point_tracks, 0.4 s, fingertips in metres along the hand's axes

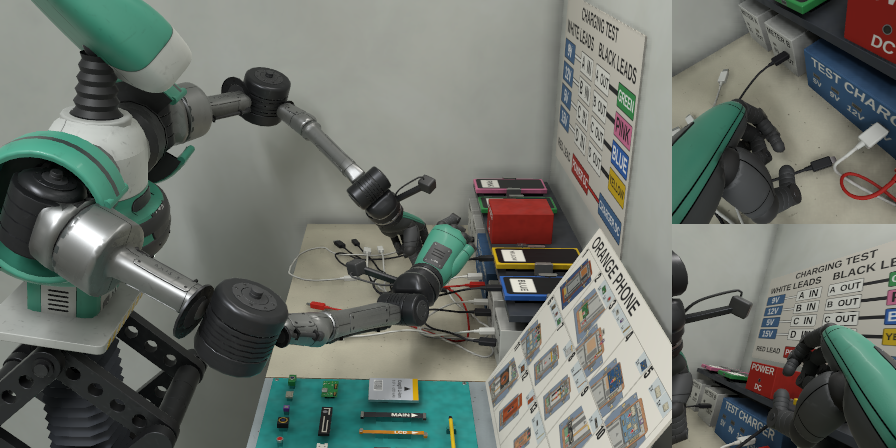R 194 36 1446, 31 3 95, 43 -89 -11, 6, tips 17 31 106, 18 62 108, 6 43 74, -10 40 66, -21 39 60. L 174 85 1620, 34 93 14, -34 27 -90, 7, tips 18 -31 107, 18 -63 108, 6 -44 74, -10 -40 66, -22 -39 59. Base. Camera 714, -2 -93 -36
0: (433.2, 242.9, 1.332)
1: (443.5, 250.4, 1.448)
2: (450.4, 236.8, 1.445)
3 thumb: (0.017, 0.031, 0.106)
4 index: (0.018, 0.062, 0.108)
5 middle: (0.006, 0.043, 0.074)
6 ring: (-0.010, 0.040, 0.066)
7 little: (-0.021, 0.039, 0.060)
10: (404.6, 209.1, 1.603)
11: (423.2, 269.0, 1.608)
12: (426.6, 264.6, 1.632)
13 thumb: (0.018, -0.031, 0.107)
14 index: (0.018, -0.063, 0.108)
15 middle: (0.006, -0.044, 0.074)
16 ring: (-0.010, -0.040, 0.066)
17 little: (-0.022, -0.039, 0.059)
base: (0.000, 0.000, 0.000)

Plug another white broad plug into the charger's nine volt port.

0: (433.2, 242.9, 1.333)
1: (443.5, 250.4, 1.448)
2: (450.4, 236.7, 1.445)
5 middle: (0.006, 0.043, 0.075)
10: (412.8, 219.9, 1.604)
11: (430.8, 279.9, 1.609)
12: (434.8, 275.4, 1.633)
13 thumb: (0.018, -0.031, 0.106)
14 index: (0.017, -0.063, 0.107)
17 little: (-0.021, -0.039, 0.059)
